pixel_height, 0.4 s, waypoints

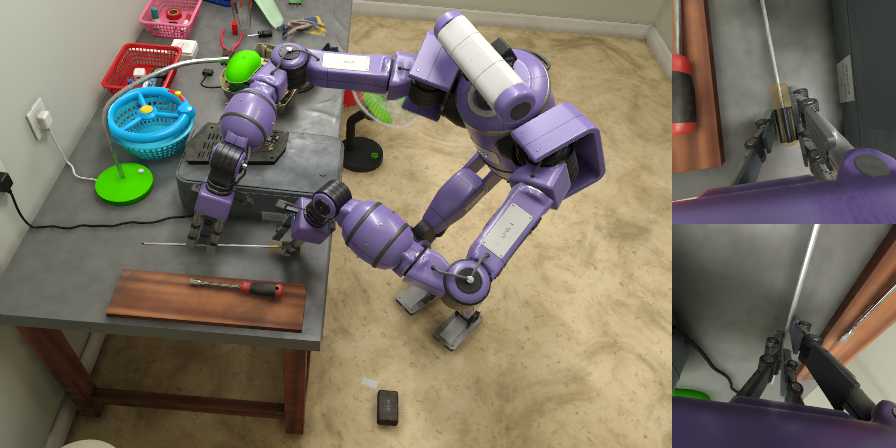R -279 1099 878, -31 91 -26, 0 -28 -96, 4. L -61 1094 874, -41 89 18, -2 -21 98, 26. Camera 1141, 4 75 65, 100 -6 0

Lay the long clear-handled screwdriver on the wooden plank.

R193243098500501500496 L284248104499503500490
